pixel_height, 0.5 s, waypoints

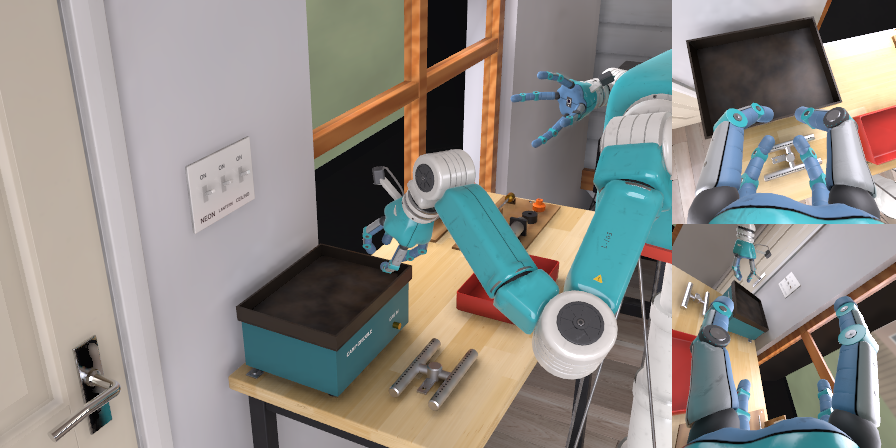R 387 475 1515, -88 7 -46, -47 -9 88, 126, tips 0 -73 123, 72 0 123, 0 72 123, -72 0 123. L 62 598 1161, -37 81 46, 10 -46 88, 37, tips 0 25 123, 25 0 123, 0 -25 123, -25 0 123. Base. Camera 824, -2 42 91, 100 4 0

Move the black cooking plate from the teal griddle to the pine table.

R538109349 L377261207495470503502t500500500i501500500m500499500r499500500 B501500500
